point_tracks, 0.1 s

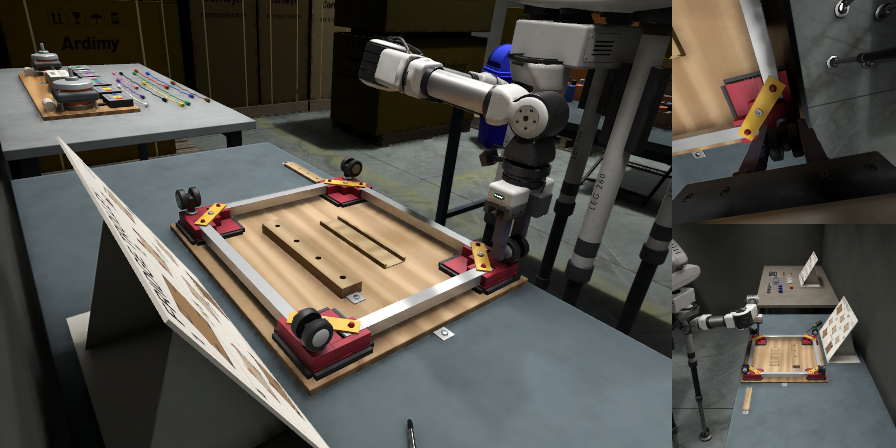R 288 41 765, -4 90 44, 81 -23 54, 37. Base. Camera 420, 5 -89 -45
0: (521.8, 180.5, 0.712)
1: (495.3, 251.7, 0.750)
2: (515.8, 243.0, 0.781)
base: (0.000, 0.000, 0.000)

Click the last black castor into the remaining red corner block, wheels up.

0: (522.7, 179.7, 0.710)
1: (502.9, 247.9, 0.759)
2: (510.2, 244.7, 0.770)
